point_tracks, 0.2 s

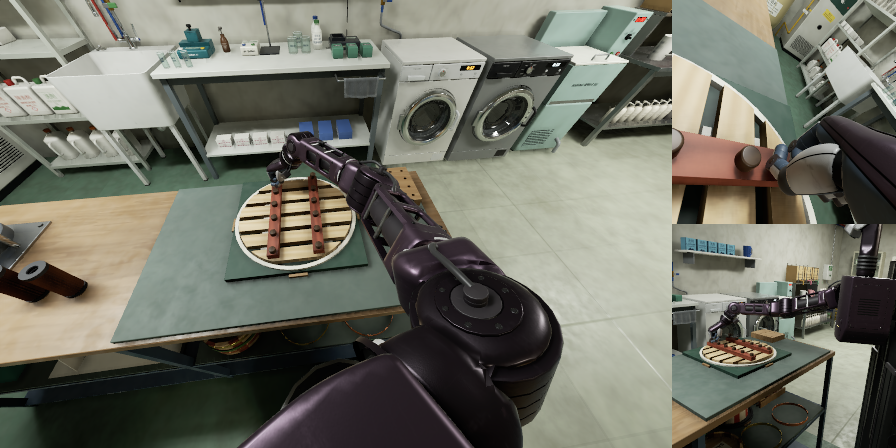R -187 -128 750, -2 61 79, -90 -35 25, 0, tips 29 54 85, 17 35 53, 5 33 54, -8 32 50, -19 32 46. Base. Head -38 52. Camera 565, 0 -62 -78
0: (271.7, 154.4, 0.655)
1: (281.7, 185.8, 0.748)
2: (276.7, 184.0, 0.753)
3: (0.029, 0.054, 0.085)
4: (0.017, 0.035, 0.053)
5: (0.005, 0.033, 0.054)
6: (-0.008, 0.032, 0.050)
7: (-0.019, 0.032, 0.046)
base: (0.000, 0.000, 0.000)
head: (-0.668, 0.900)

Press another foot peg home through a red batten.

0: (271.4, 153.3, 0.653)
1: (282.0, 185.2, 0.744)
2: (277.0, 183.5, 0.750)
3: (0.029, 0.055, 0.085)
5: (0.005, 0.034, 0.054)
7: (-0.018, 0.032, 0.046)
